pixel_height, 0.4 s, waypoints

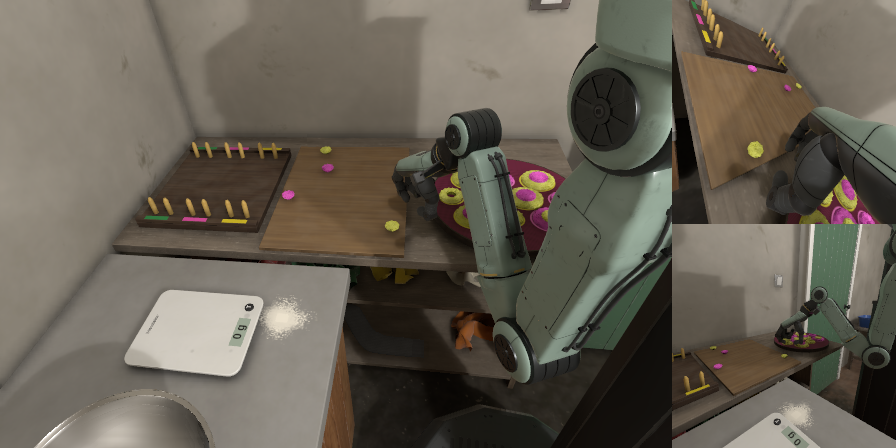R 122 578 700, 1 100 0, -45 1 89, 22, tips 22 28 129, 22 84 130, 8 52 90, -13 48 80. Base. Camera 642, -5 66 75, 100 8 0

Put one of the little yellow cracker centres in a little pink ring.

R393218038501499502499t500501500i500500500m499500500r500500500 B500500500
